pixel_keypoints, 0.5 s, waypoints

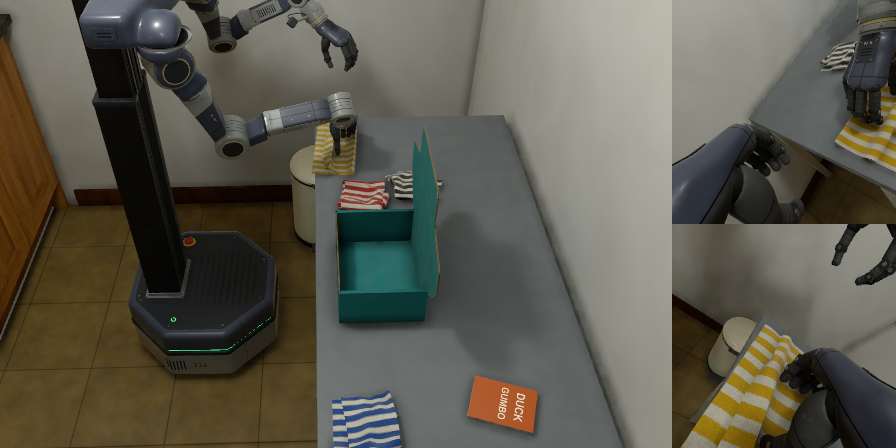R 7 -243 2032, 1 70 71, 7 -71 70, 64, tips 15 7 124, 21 86 126, 4 86 125, -13 85 121, -27 87 110. L 9 -490 2108, 12 76 63, -87 -23 44, 42, tips 15 -18 124, 21 -76 125, 4 -76 125, -13 -76 122, -28 -78 110. Base. Camera 2044, 0 -72 -69

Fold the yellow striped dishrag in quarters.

R501330501501388506502370496t501521498i500487499m500490499r500490500l499491499 L497208500492261501513264499t500500500i500500500m500500500r500500500l500500500 B500500500
